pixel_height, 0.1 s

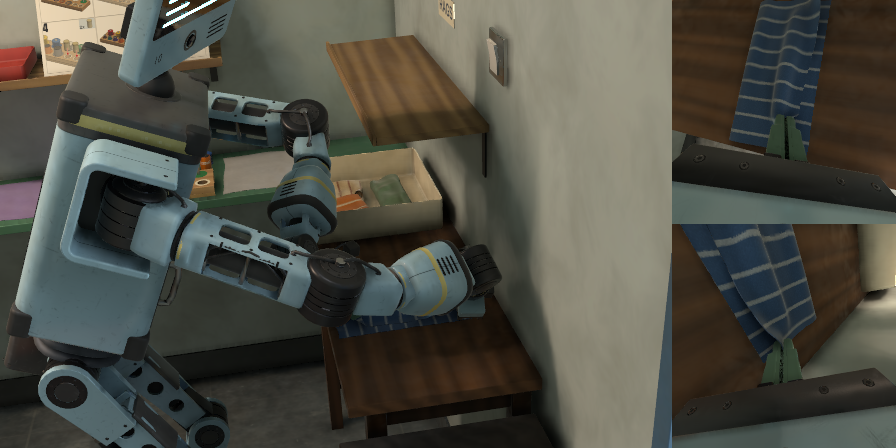R 178 966 1533, -5 74 67, 3 -67 74, 2. L -39 957 1512, 47 82 33, 13 30 -94, 2. Base. Camera 994, -3 45 89, 100 8 0

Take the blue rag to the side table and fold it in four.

R462302026500500500498 L352311035500500500499 B500500500
